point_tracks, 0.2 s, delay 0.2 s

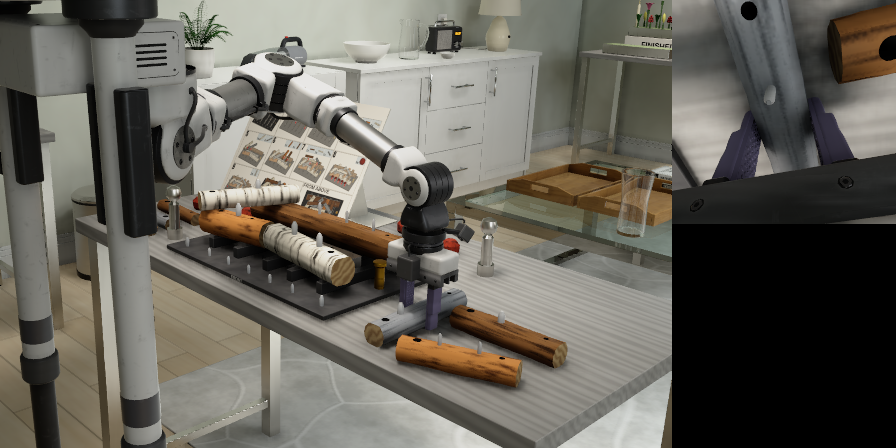R 136 152 1353, -2 95 31, 71 23 -67, 41. Base. Camera 565, 2 -95 -30
0: (422.1, 246.6, 1.317)
1: (403.9, 310.4, 1.374)
2: (432.7, 321.7, 1.333)
base: (0.000, 0.000, 0.000)

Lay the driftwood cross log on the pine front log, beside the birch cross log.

0: (421.4, 243.4, 1.318)
1: (412.6, 310.9, 1.362)
2: (422.4, 314.7, 1.348)
